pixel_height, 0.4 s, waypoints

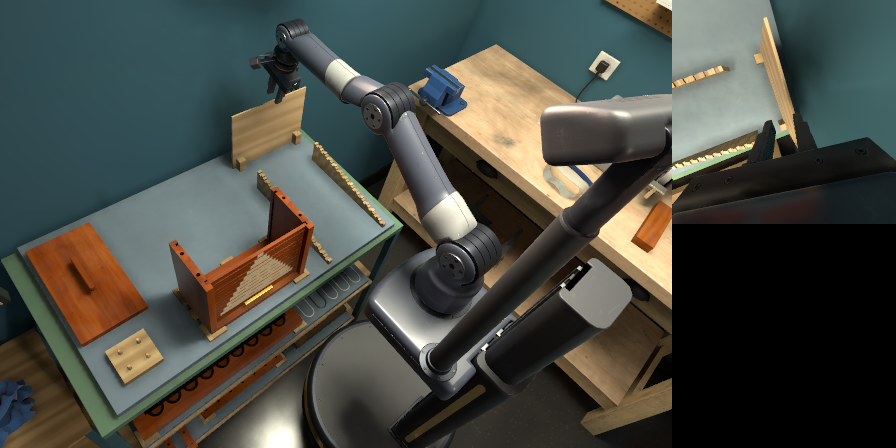R -33 858 1081, -16 97 17, -65 -23 73, 28. Base. Camera 1146, 14 79 59, 99 -17 0

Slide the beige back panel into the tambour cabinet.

R271096260501500501500 B500500500
